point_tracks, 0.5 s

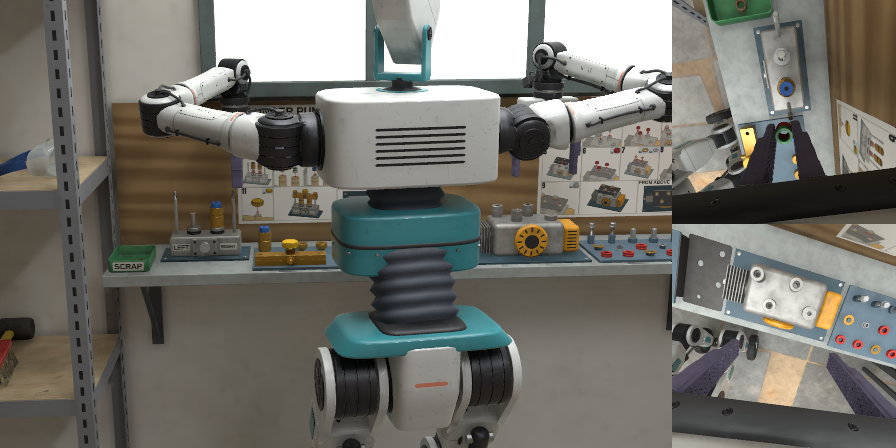R 478 -124 2150, 1 97 25, 98 -5 18, 128. L -234 -101 2230, 1 97 24, -5 -24 97, 23. Base. Camera 631, -1 -97 -25
0: (545.9, 116.8, 2.120)
1: (512.7, 170.3, 2.137)
2: (573.6, 167.7, 2.163)
10: (234.6, 130.4, 2.201)
11: (237.1, 178.8, 2.250)
12: (236.2, 182.4, 2.209)
base: (0.000, 0.000, 0.000)

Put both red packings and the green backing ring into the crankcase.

0: (545.9, 116.8, 2.121)
1: (512.8, 170.3, 2.137)
2: (573.6, 167.6, 2.163)
10: (191.5, 140.0, 2.212)
11: (194.1, 188.9, 2.251)
12: (193.4, 190.6, 2.232)
